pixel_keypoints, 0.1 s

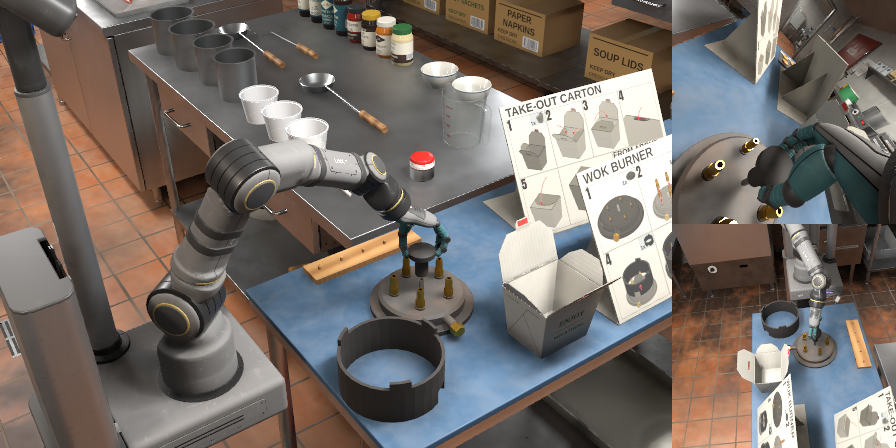R 164 51 1535, 5 84 55, 100 -9 4, 48, tips 13 10 105, 20 71 106, 6 70 105. Base. Camera 1906, -5 -83 -55

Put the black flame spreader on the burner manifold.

R584461501570541501597538500t499513499i499494500m500493499 B500500500
